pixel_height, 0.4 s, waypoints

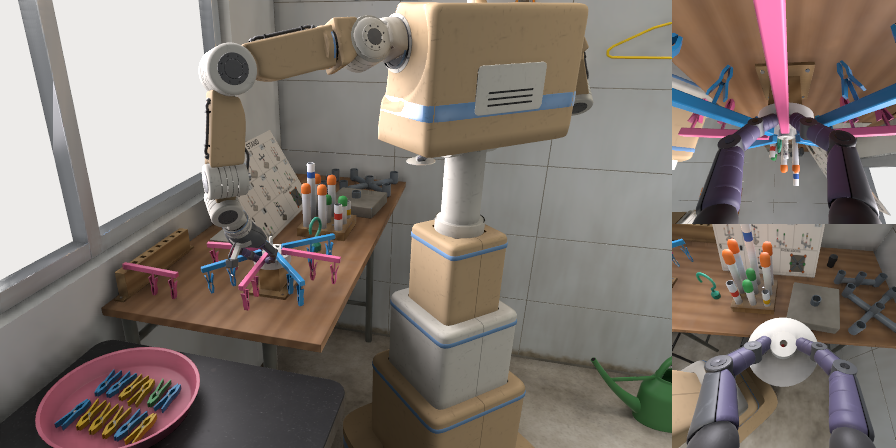R 271 414 1562, -74 65 18, 23 0 97, 27, tips 0 -22 146, 0 21 147. L -181 536 1081, 20 80 57, -96 3 29, 11, tips 0 14 145, 0 -13 146. Base. Camera 648, 0 38 92, 100 1 0

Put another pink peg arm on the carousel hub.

R421155234500500500485t500507498i500491497 L261252127501501500507t500503500i500496500 B500500500
